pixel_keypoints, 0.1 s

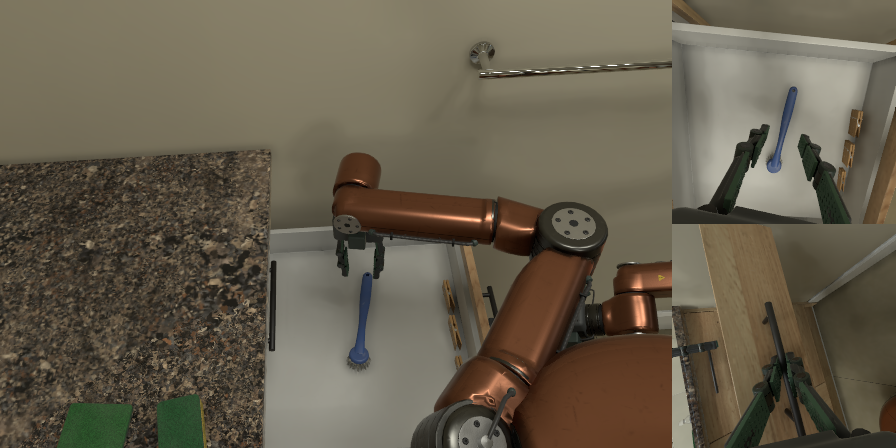R 349 218 1319, -83 15 54, 53 51 67, 11. L 52 90 1285, 5 63 77, 99 7 -12, 52. Camera 1215, -4 -63 -78

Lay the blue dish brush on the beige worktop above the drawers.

R718645500660647503664653498 L526514522544567521511563521
